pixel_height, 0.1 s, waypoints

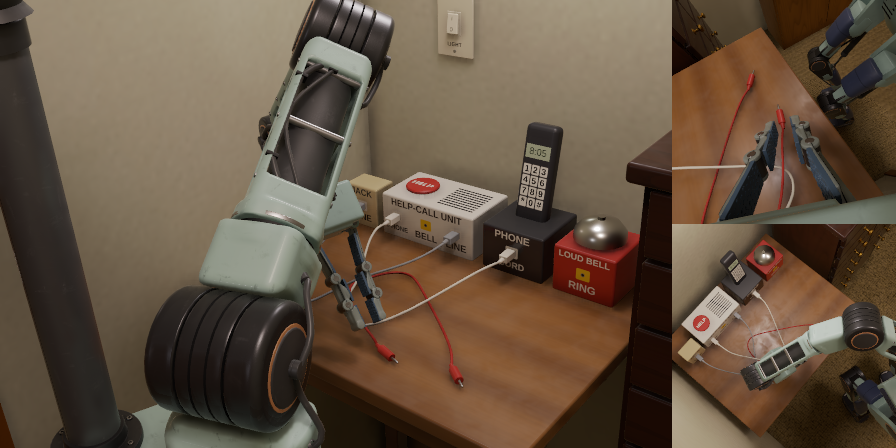R -8 648 991, 34 78 -52, -85 1 -53, 22. Camera 707, -3 46 89, 100 7 0

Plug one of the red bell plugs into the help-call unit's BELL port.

R367314054499499500500
